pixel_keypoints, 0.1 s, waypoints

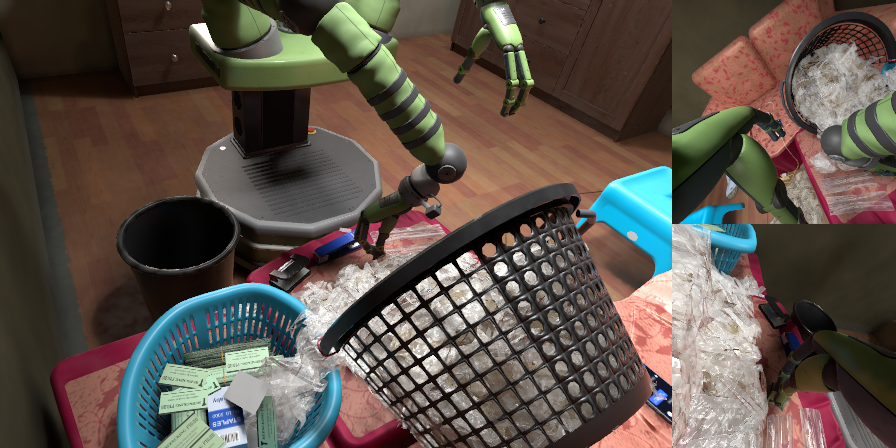R 95 60 1022, -2 77 64, -100 -6 4, 0, tips 12 36 147, 20 47 140, 6 48 141. L 278 -250 886, -10 76 65, -50 -60 63, 118, tips 15 27 141, 23 -110 144, 6 -110 144. Camera 1150, 10 -76 -64

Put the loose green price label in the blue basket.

R543445442542516446533515446t505536492i499484493m500493497 L664206500
